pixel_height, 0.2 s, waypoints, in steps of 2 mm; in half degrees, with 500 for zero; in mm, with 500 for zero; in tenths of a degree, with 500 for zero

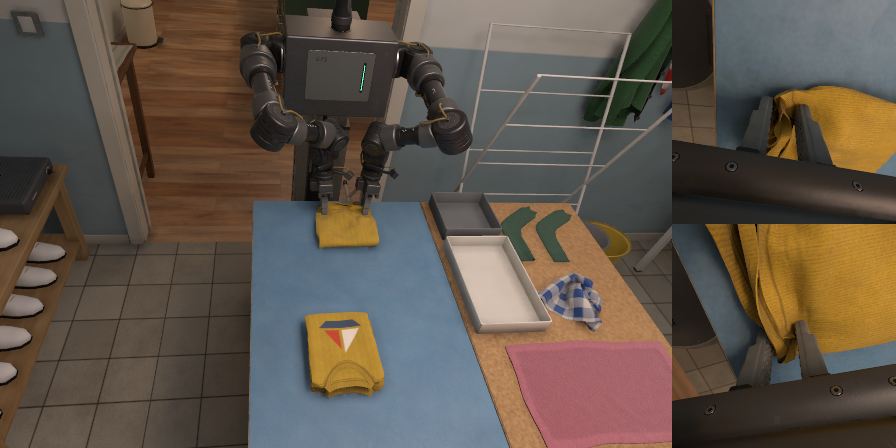R 75 1050 1184, 9 98 -19, 11 -20 -97, 24. L 214 1050 1199, -5 98 -21, 12 -20 -97, 24. Base. Camera 1889, 8 68 73, 99 -11 0

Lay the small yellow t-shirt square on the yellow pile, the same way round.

R323209419496500499493 L363209419497500499493 B500500500
